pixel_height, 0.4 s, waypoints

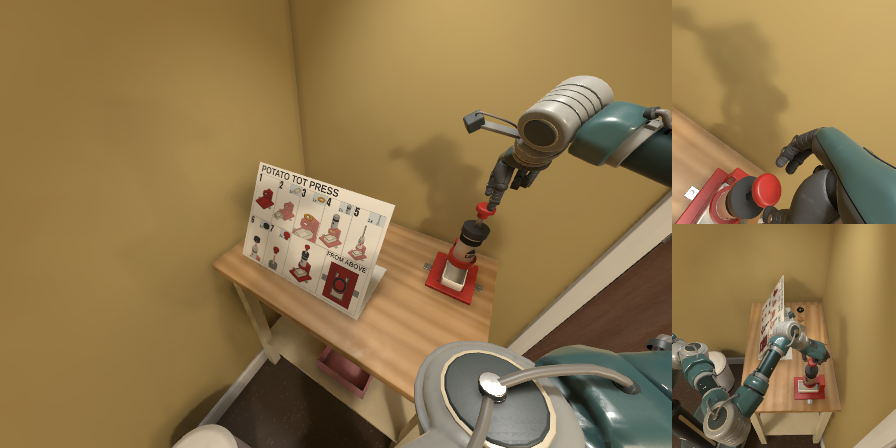R 343 284 430, 1 100 0, 51 0 86, 44, tips 15 17 124, 24 76 125, 6 76 125, -10 41 63, -22 40 57. Base. Camera 563, 0 64 77, 100 0 0

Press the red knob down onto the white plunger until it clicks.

R492196278500500500501t500500500i500500500m500500500r500499503l501500503 B500500500
